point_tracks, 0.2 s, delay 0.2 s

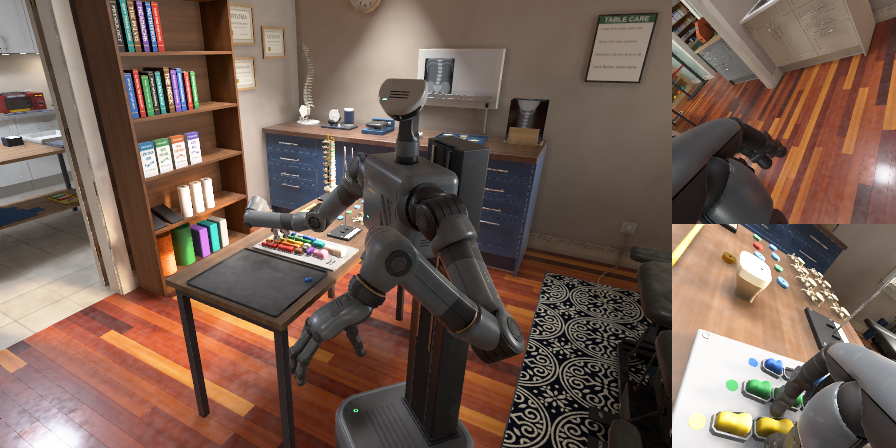R -247 61 1893, 5 89 45, 85 -28 45, 5, tips 16 31 123, 25 61 125, 6 45 65, -13 42 57. L -12 237 728, 1 92 39, 95 -13 29, 96, tips 17 13 122, 29 -106 123, 6 -107 125, -18 -107 121. Base. Camera 833, -1 -92 -39
0: (278.4, 212.7, 1.839)
1: (278.9, 237.1, 1.887)
2: (283.9, 235.5, 1.899)
3: (0.016, 0.031, 0.123)
4: (0.025, 0.061, 0.125)
5: (0.006, 0.045, 0.065)
6: (-0.013, 0.042, 0.057)
10: (327.4, 299.5, 0.680)
11: (358.9, 349.7, 0.744)
12: (296.4, 364.4, 0.711)
13: (0.017, 0.013, 0.122)
14: (0.029, -0.106, 0.123)
15: (0.006, -0.107, 0.125)
16: (-0.018, -0.107, 0.121)
base: (0.000, 0.000, 0.000)

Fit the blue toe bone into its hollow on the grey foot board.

0: (278.4, 209.1, 1.833)
1: (278.4, 233.8, 1.880)
2: (284.3, 231.9, 1.894)
3: (0.016, 0.028, 0.123)
4: (0.025, 0.064, 0.125)
5: (0.006, 0.044, 0.074)
6: (-0.013, 0.040, 0.065)
10: (327.4, 299.5, 0.680)
11: (358.9, 349.6, 0.744)
12: (296.4, 364.3, 0.711)
